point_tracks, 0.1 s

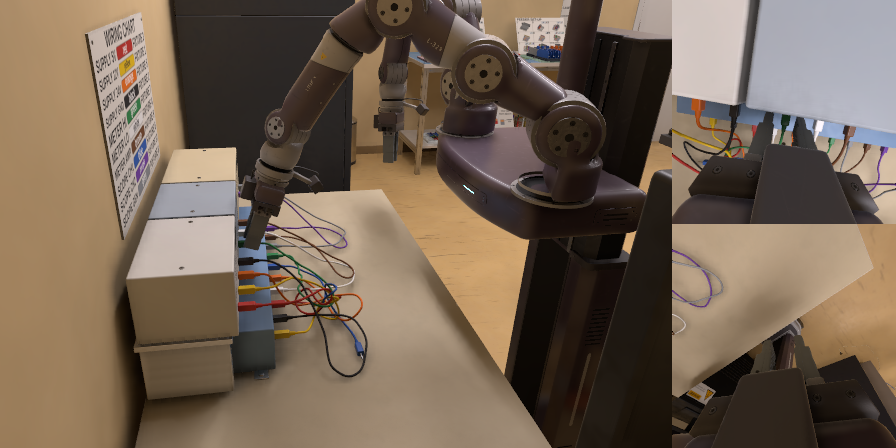R 148 -182 1451, -1 97 26, 33 -25 91, 30. L -160 27 1011, -34 87 35, -17 -42 89, 30. Base. Camera 1415, 1 -90 -43
0: (390.7, 111.7, 1.420)
1: (387.0, 157.6, 1.429)
2: (391.2, 155.2, 1.474)
10: (269.8, 180.1, 0.969)
11: (250.9, 231.2, 1.033)
12: (251.7, 242.9, 0.988)
base: (0.000, 0.000, 0.000)

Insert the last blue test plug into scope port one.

0: (390.8, 111.7, 1.420)
1: (387.0, 157.6, 1.429)
2: (391.2, 155.2, 1.474)
10: (281.1, 173.8, 0.962)
11: (261.6, 226.4, 1.025)
12: (264.9, 237.8, 0.981)
